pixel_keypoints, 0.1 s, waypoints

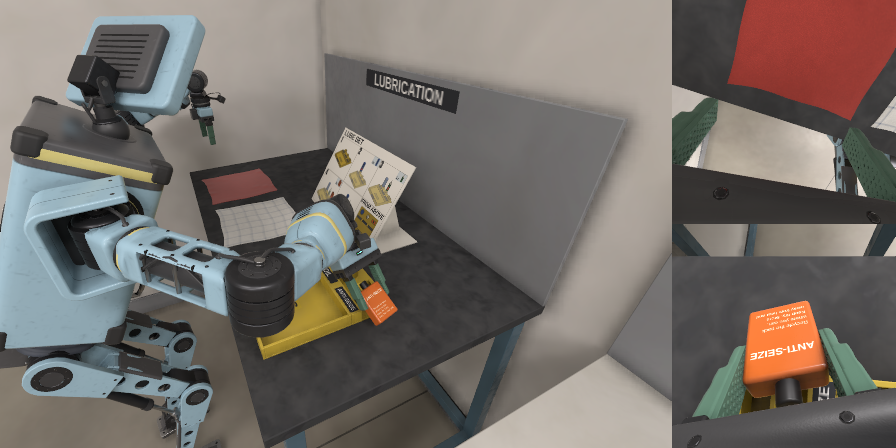R 84 164 760, 42 90 3, -74 37 -55, 60. L -505 -343 1336, 1 85 53, 54 45 -72, 110. Base. Camera 629, -1 -84 -53

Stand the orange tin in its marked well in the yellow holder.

R514529494547590489526613497 L366323500377376500368363500 B500501500
